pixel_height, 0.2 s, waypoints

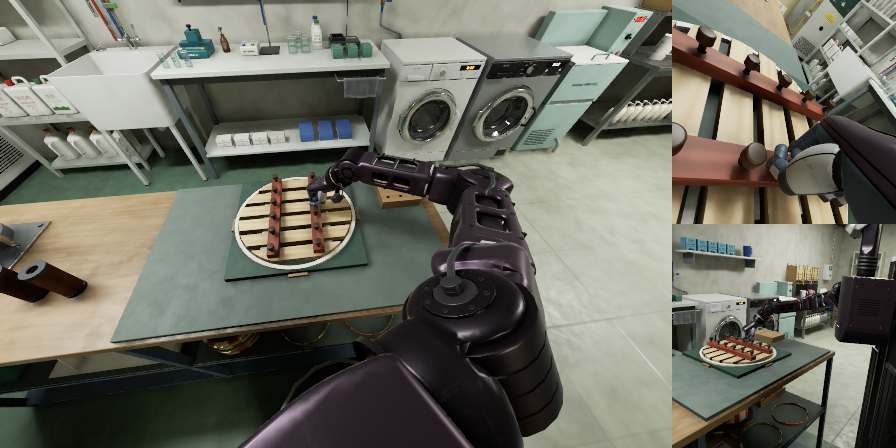R -54 501 473, -2 100 2, -90 -3 43, 0, tips 29 54 85, 17 35 53, 5 33 53, -8 32 50, -19 32 46. Base. Head -38 52. Camera 564, 0 78 62, 100 0 0

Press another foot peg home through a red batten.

R318206055498500498500t500500500i500500500m500503505r500500500l500500500 B500500500
